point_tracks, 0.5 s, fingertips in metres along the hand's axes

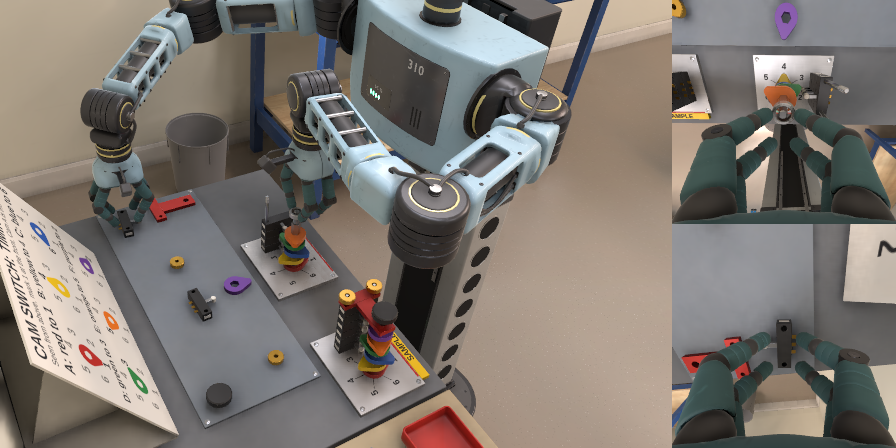R -399 -23 1262, -9 75 65, -90 22 -38, 25, tips 19 -21 130, 19 20 130, -19 20 131, -19 -21 131. L -51 -32 1160, -8 75 65, -52 -59 62, 21, tips 18 18 131, 19 -19 131, -19 -15 130, -19 15 130. Camera 887, 9 -75 -65
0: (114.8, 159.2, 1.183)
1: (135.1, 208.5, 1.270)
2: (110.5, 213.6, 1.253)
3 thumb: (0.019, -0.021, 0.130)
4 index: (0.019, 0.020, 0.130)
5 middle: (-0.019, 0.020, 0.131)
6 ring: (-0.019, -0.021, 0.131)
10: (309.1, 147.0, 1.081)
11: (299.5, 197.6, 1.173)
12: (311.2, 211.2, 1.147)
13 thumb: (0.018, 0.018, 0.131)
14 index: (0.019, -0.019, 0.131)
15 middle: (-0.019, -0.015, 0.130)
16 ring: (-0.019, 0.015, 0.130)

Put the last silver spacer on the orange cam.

0: (115.6, 165.5, 1.191)
1: (136.4, 213.9, 1.279)
2: (110.6, 219.4, 1.261)
3 thumb: (0.019, -0.022, 0.131)
4 index: (0.019, 0.022, 0.131)
5 middle: (-0.019, 0.022, 0.132)
6 ring: (-0.019, -0.022, 0.132)
10: (308.6, 155.4, 1.092)
11: (301.1, 207.2, 1.179)
12: (308.6, 216.0, 1.163)
13 thumb: (0.018, 0.016, 0.130)
14 index: (0.019, -0.016, 0.131)
15 middle: (-0.019, -0.015, 0.131)
